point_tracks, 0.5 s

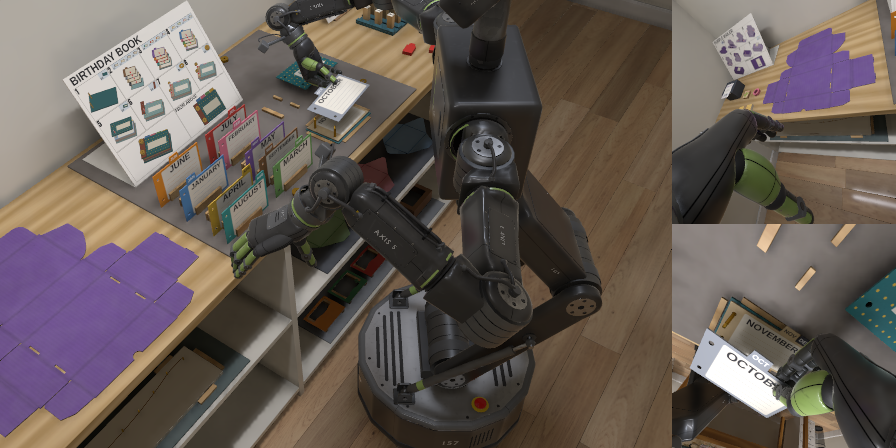R -7 -378 1861, 81 51 -29, -6 56 82, 0, tips 15 42 123, 21 53 126, 4 53 125, -13 53 121, -28 49 109. L -101 62 1169, 2 68 73, 100 0 -2, 96, tips 15 12 123, 21 -106 124, 4 -106 125, -13 -107 122, -28 -104 102. Base. Camera 1990, -2 -69 -73
0: (296.9, 61.3, 1.895)
1: (332.7, 78.6, 1.852)
2: (332.3, 84.1, 1.869)
3: (0.015, 0.042, 0.123)
4: (0.021, 0.053, 0.126)
5: (0.004, 0.053, 0.125)
6: (-0.013, 0.053, 0.121)
7: (-0.028, 0.049, 0.109)
10: (268.9, 210.3, 1.082)
11: (309.6, 260.0, 1.168)
12: (240.6, 260.1, 1.170)
13: (0.015, 0.012, 0.123)
14: (0.021, -0.106, 0.124)
15: (0.004, -0.106, 0.125)
16: (-0.013, -0.107, 0.122)
17: (-0.028, -0.104, 0.102)
base: (0.000, 0.000, 0.000)

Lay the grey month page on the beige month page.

0: (296.2, 66.1, 1.905)
1: (332.0, 84.0, 1.865)
2: (331.6, 89.1, 1.882)
3: (0.017, 0.072, 0.108)
4: (0.019, 0.029, 0.114)
5: (0.005, 0.042, 0.119)
6: (-0.013, 0.052, 0.121)
7: (-0.027, 0.049, 0.109)
10: (268.9, 210.3, 1.082)
11: (309.5, 259.9, 1.168)
12: (240.6, 260.0, 1.171)
